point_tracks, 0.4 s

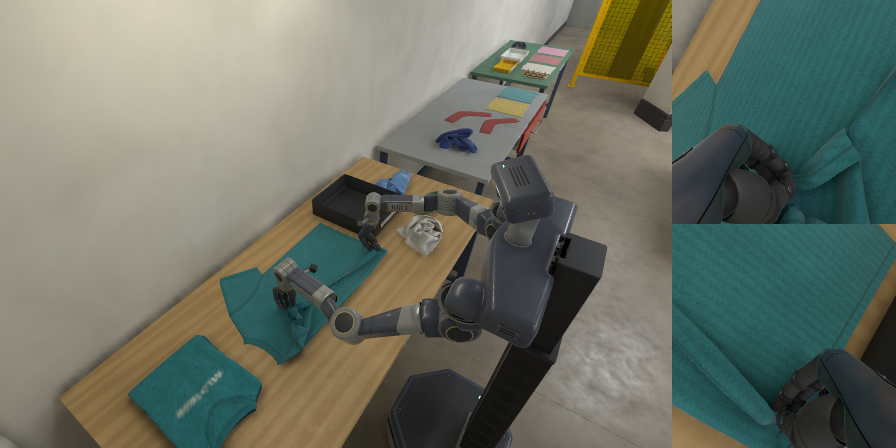R 168 110 1663, 48 83 27, -67 14 73, 0, tips 11 47 121, 20 56 125, 3 59 125, -13 51 122, -28 53 109. L -165 310 1415, 15 92 36, 40 28 -87, 0, tips 19 -51 120, 20 -62 127, 4 -53 124, -12 -50 122, -28 -53 109. Base. Camera 1987, 0 -77 -64
0: (360.3, 225.3, 1.630)
1: (374.3, 247.5, 1.656)
2: (371.0, 247.9, 1.671)
3: (0.011, 0.047, 0.121)
4: (0.020, 0.056, 0.125)
5: (0.003, 0.059, 0.125)
6: (-0.013, 0.051, 0.122)
7: (-0.028, 0.053, 0.109)
10: (285.1, 277.3, 1.372)
11: (292.2, 306.0, 1.406)
12: (290.6, 303.5, 1.424)
13: (0.019, -0.051, 0.120)
14: (0.020, -0.062, 0.127)
15: (0.004, -0.053, 0.124)
16: (-0.012, -0.050, 0.122)
17: (-0.028, -0.053, 0.109)
base: (0.000, 0.000, 0.000)

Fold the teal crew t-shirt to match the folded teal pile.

0: (361.8, 226.4, 1.629)
1: (373.9, 249.0, 1.663)
2: (370.4, 249.1, 1.677)
3: (0.017, 0.059, 0.115)
4: (0.020, 0.045, 0.121)
5: (0.005, 0.051, 0.123)
6: (-0.013, 0.054, 0.122)
7: (-0.028, 0.056, 0.109)
10: (285.3, 280.3, 1.378)
11: (292.0, 308.3, 1.417)
12: (290.5, 305.6, 1.434)
13: (0.017, -0.059, 0.115)
14: (0.020, -0.045, 0.121)
15: (0.004, -0.051, 0.123)
16: (-0.012, -0.054, 0.122)
17: (-0.028, -0.056, 0.109)
